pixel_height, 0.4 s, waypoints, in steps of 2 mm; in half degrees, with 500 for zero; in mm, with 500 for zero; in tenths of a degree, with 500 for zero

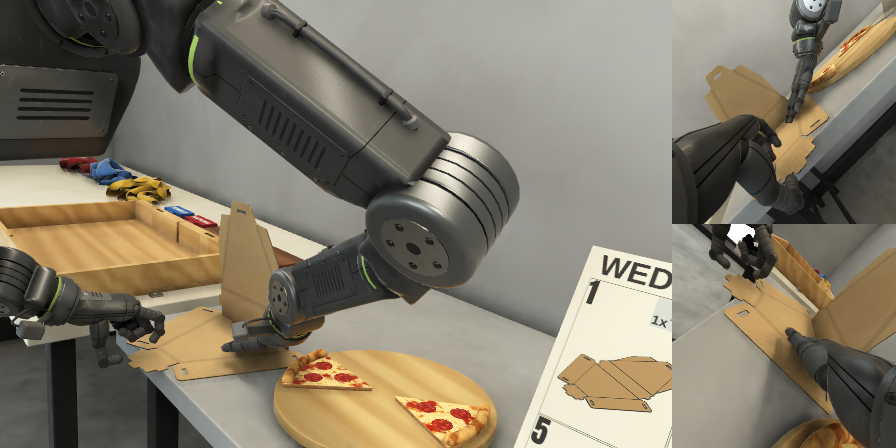R -78 405 775, -2 100 6, -45 -6 89, 25, tips 47 87 63, 22 119 83, 4 129 85, -15 120 84, -34 103 71. L -251 377 788, 37 90 21, -79 43 -44, 25, tips 13 -13 91, 13 -66 91, 5 -36 63, -9 -34 55, -18 -33 50. Base. Camera 1190, 1 21 98, 100 -7 0

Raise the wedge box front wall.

R260390388494500498485t500500500i500501497m500479517r500497503l500500500 L149349406500500500501t500500500i500500500m500500500r500500500l501500500 B500500500
